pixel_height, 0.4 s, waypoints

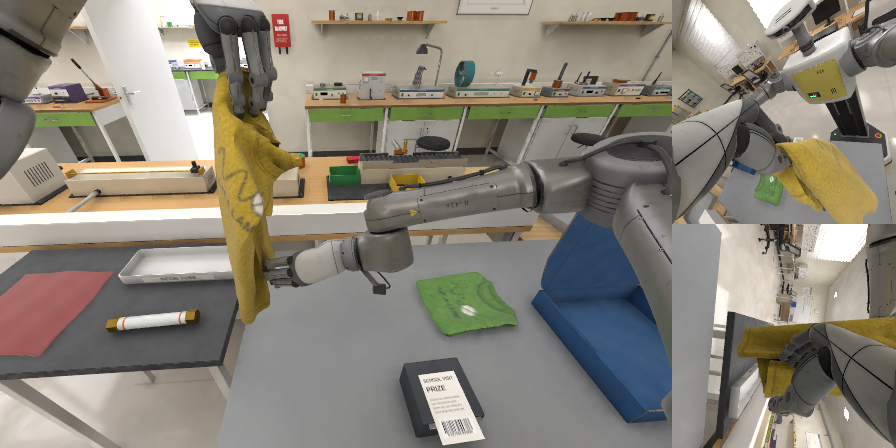R -105 418 417, -61 50 62, -76 -15 -63, 60, tips 12 13 134, 25 89 135, 6 89 135, -11 89 132. L -126 79 387, 6 100 -6, -68 9 73, 0, tips 17 -39 135, 25 -54 136, 5 -55 137, -11 -51 131. Base. Head -3 35. Camera 642, 0 58 81, 100 0 0

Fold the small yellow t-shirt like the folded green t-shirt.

R287266224500500500502t500499500i500501500m500501500r500501500 L242104563500500500500t506457477i492526486m499515491r500500500 B500500500
